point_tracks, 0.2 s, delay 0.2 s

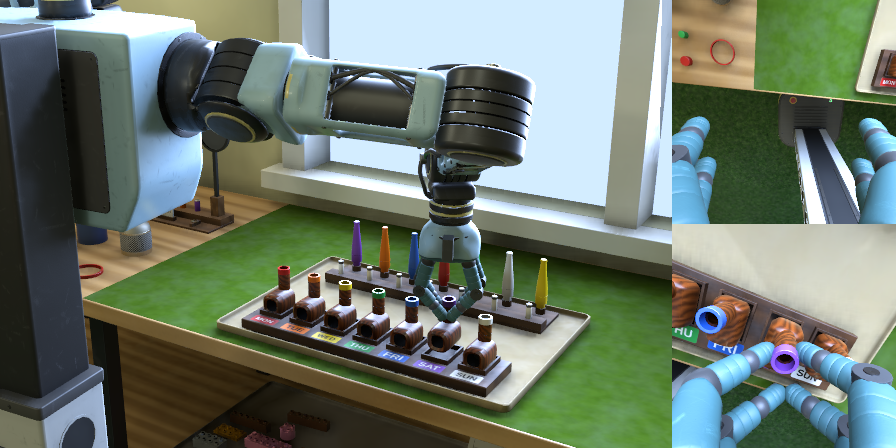R 158 119 1353, 1 94 33, 98 5 -17, 13, tips 19 -13 131, 19 15 130, -19 8 127, -19 -6 128. L -357 -154 1513, 0 94 33, 89 15 -43, 112, tips 19 66 131, 19 -66 131, -19 -66 131, -19 66 131. Base. Camera 1439, -1 -94 -33
0: (449.5, 227.5, 1.314)
1: (435.0, 306.7, 1.356)
2: (458.3, 308.3, 1.351)
3: (0.019, -0.013, 0.131)
4: (0.019, 0.015, 0.130)
5: (-0.019, 0.008, 0.127)
6: (-0.019, -0.006, 0.128)
10: (102.6, 49.4, 1.474)
11: (142.4, 130.0, 1.485)
12: (76.8, 121.4, 1.542)
13: (0.019, 0.066, 0.131)
14: (0.019, -0.066, 0.131)
15: (-0.019, -0.066, 0.131)
16: (-0.019, 0.066, 0.131)
base: (0.000, 0.000, 0.000)

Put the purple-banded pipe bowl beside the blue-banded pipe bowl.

0: (450.9, 230.6, 1.324)
1: (439.3, 310.9, 1.360)
2: (453.8, 312.0, 1.357)
3: (0.019, -0.007, 0.128)
4: (0.019, 0.005, 0.126)
5: (-0.019, 0.005, 0.127)
6: (-0.019, -0.004, 0.127)
10: (102.6, 49.4, 1.474)
11: (142.5, 129.9, 1.485)
12: (76.9, 121.5, 1.542)
